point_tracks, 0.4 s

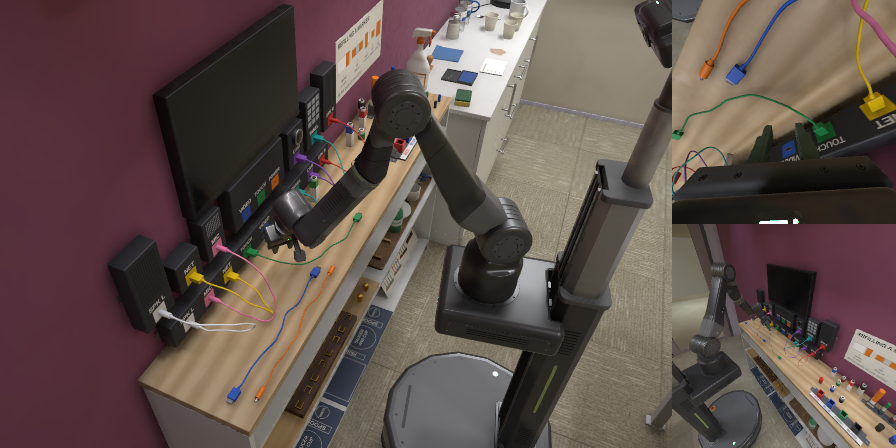R -142 59 1447, -20 41 89, -89 30 -34, 32. Base. Camera 1113, 0 -74 -67
0: (286.7, 226.7, 1.340)
1: (290.2, 242.2, 1.456)
2: (272.2, 248.4, 1.438)
base: (0.000, 0.000, 0.000)

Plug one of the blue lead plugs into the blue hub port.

0: (287.1, 229.1, 1.336)
1: (297.2, 245.1, 1.449)
2: (277.7, 247.3, 1.443)
